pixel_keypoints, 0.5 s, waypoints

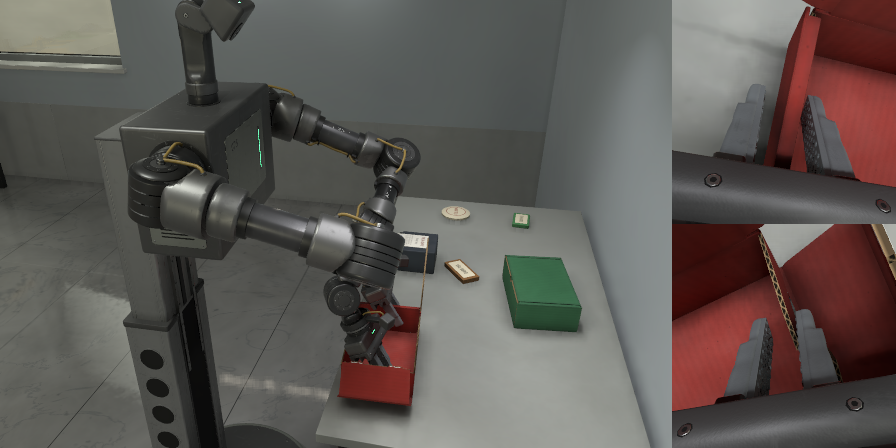R 112 327 1281, 48 85 23, -39 44 -81, 19. L 158 235 1480, 51 80 31, -18 45 -87, 29. Base. Camera 935, -2 -89 -46

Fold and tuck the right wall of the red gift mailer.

R519622417546655460535700444 L538582500 B500500500
